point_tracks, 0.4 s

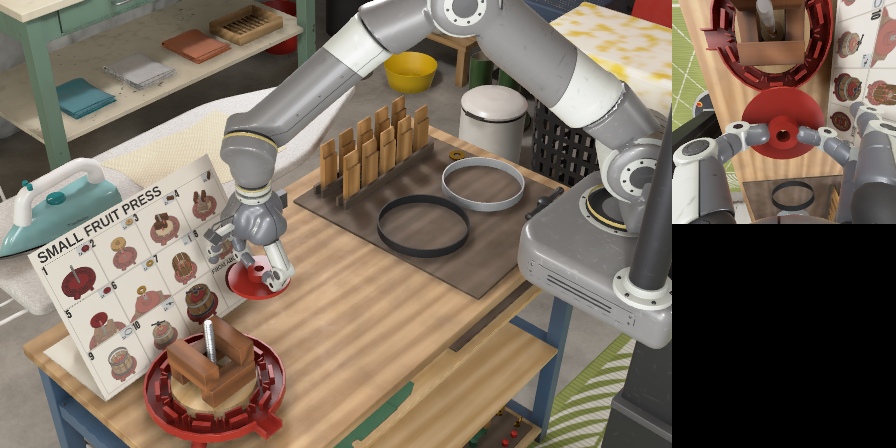R -136 87 1616, -1 78 63, -67 -47 58, 30, tips 0 -29 157, 30 94 176, 0 25 160, -30 94 176. Base. Camera 1266, 0 -79 -61
0: (254.6, 219.5, 1.541)
1: (266.8, 279.9, 1.602)
2: (249.2, 265.5, 1.631)
3: (0.000, -0.029, 0.157)
4: (0.030, 0.094, 0.176)
5: (0.000, 0.025, 0.160)
6: (-0.030, 0.094, 0.176)
base: (0.000, 0.000, 0.000)

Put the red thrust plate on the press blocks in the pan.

0: (220.7, 236.2, 1.481)
1: (232.1, 296.4, 1.545)
2: (219.6, 285.6, 1.566)
3: (0.000, -0.012, 0.149)
4: (0.030, 0.095, 0.177)
5: (0.000, -0.002, 0.145)
6: (-0.030, 0.095, 0.176)
